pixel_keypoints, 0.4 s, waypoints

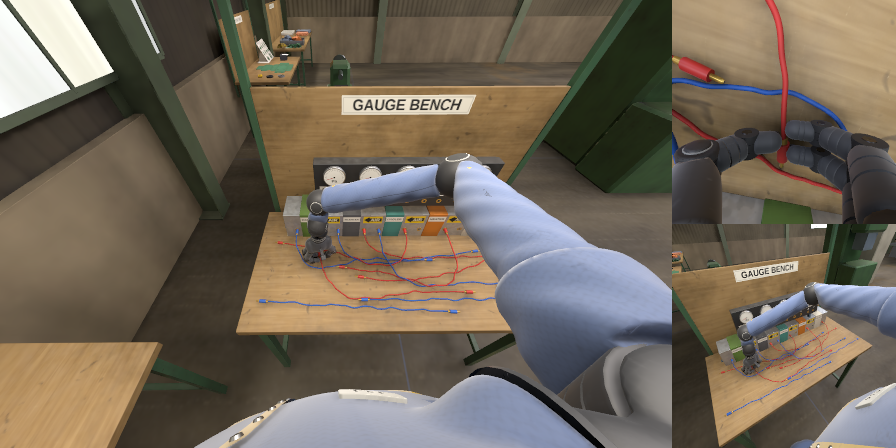R -76 156 1038, -3 58 82, -97 17 -16, 4, tips 0 -14 157, 15 10 158, -15 14 159. Base. Camera 883, 0 -68 -74

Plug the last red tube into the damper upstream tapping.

R482525484484545484481545486t500504499i500497500m500495500 B500500500
